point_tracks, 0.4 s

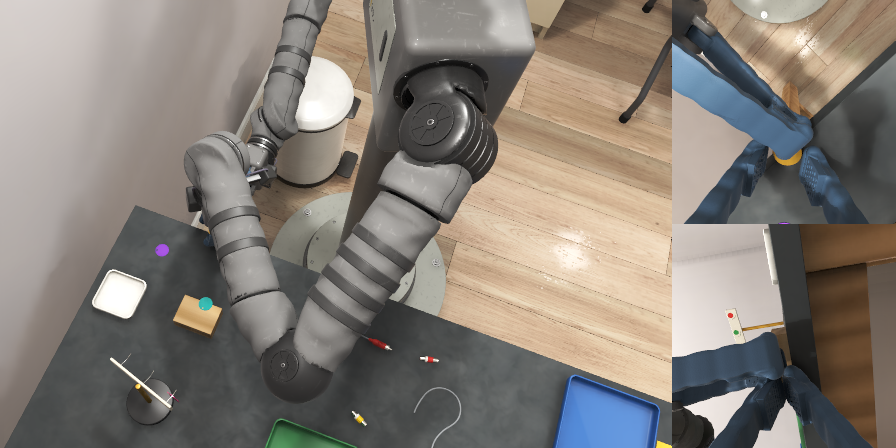R -206 8 1308, -34 85 -42, -10 41 91, 0. L -229 8 1294, -19 41 89, 24 90 -36, 29. Camera 1220, 9 -41 -91
0: (248.6, 174.7, 1.358)
1: (223.3, 225.4, 1.299)
2: (223.9, 229.7, 1.317)
10: (212.9, 198.8, 1.187)
11: (212.7, 239.5, 1.285)
12: (207.9, 215.6, 1.303)

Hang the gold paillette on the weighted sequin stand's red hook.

0: (248.6, 173.2, 1.353)
1: (223.2, 224.0, 1.294)
2: (223.7, 228.4, 1.312)
10: (218.6, 196.2, 1.189)
11: (214.4, 239.2, 1.283)
12: (207.7, 215.8, 1.301)
